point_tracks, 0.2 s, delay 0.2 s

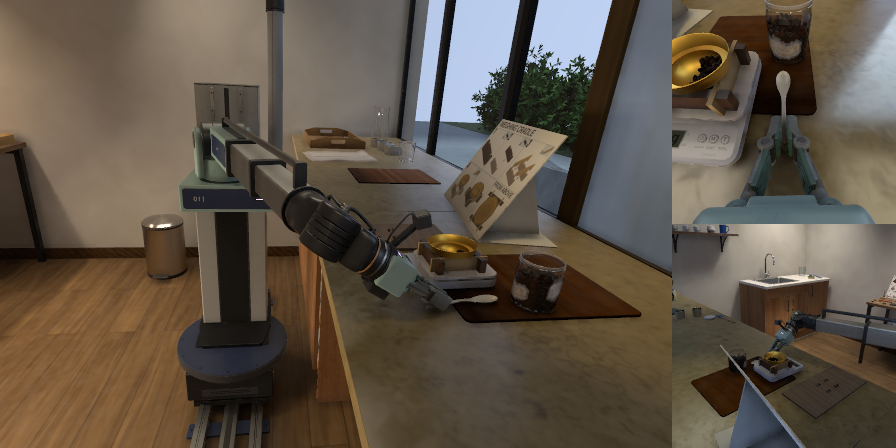R 172 124 658, 79 49 36, 20 34 -92, 6. Base. Camera 352, 5 -94 -34
0: (384.0, 264.2, 0.615)
1: (434.5, 293.0, 0.670)
2: (441.3, 301.0, 0.646)
base: (0.000, 0.000, 0.000)

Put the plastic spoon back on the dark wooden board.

0: (383.8, 265.3, 0.616)
1: (432.5, 292.0, 0.677)
2: (443.0, 304.3, 0.640)
